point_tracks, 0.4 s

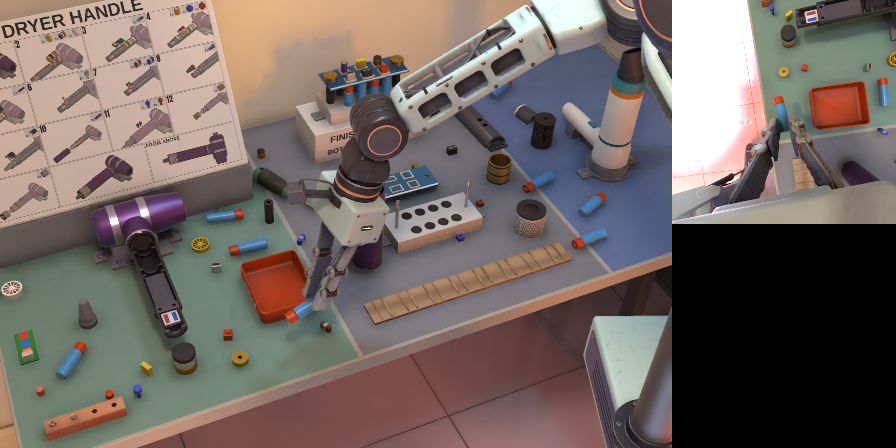R -25 97 1374, -28 79 54, -48 -61 64, 16. Base. Camera 1125, 0 -73 -68
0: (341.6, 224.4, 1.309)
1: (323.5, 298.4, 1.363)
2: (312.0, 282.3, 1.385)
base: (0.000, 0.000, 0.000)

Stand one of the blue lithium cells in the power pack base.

0: (348.5, 175.6, 1.290)
1: (347.6, 244.8, 1.364)
2: (339.1, 237.0, 1.375)
